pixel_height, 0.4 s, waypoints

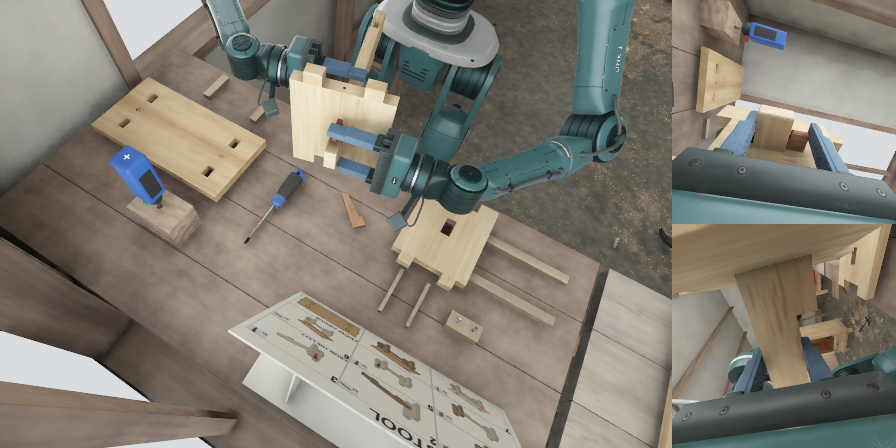R 66 501 526, 96 1 -28, -1 100 1, 44. L 26 500 392, -94 -1 34, 0 -100 -1, 65. Base. Camera 750, 5 89 45, 100 -6 0

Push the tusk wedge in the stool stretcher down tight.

R356085251499500500490 L334146250500500500519 B500500500
